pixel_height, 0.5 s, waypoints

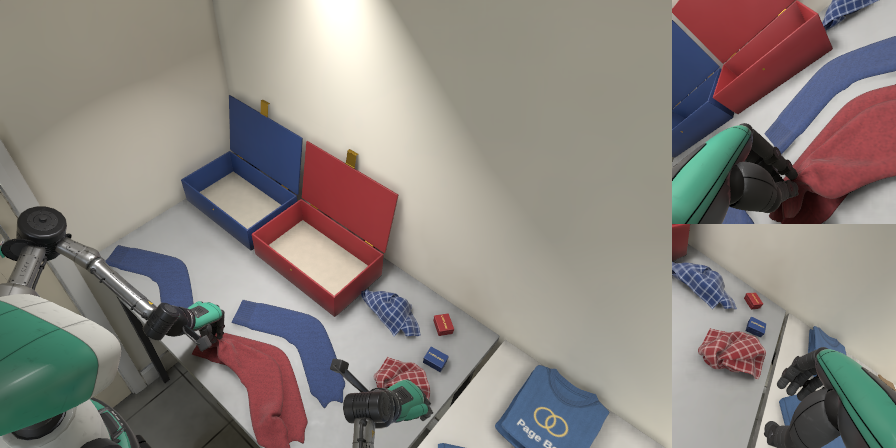R 116 1049 456, 0 100 0, 79 0 61, 40, tips 15 19 124, 21 74 125, 4 74 125, -13 74 122, -28 77 109. L -317 1151 703, 0 100 1, -55 1 -84, 0, tips 15 -37 125, 22 -52 126, 1 -50 126, -12 -47 122, -28 -49 109. Base. Camera 1205, -1 73 69, 100 1 0

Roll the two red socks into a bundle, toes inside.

R397412157500500500501t499499500i500501500m500500499r500500500l500500500 L212337039t504464481i497521490m503510494r500499500l500499500 B500500500
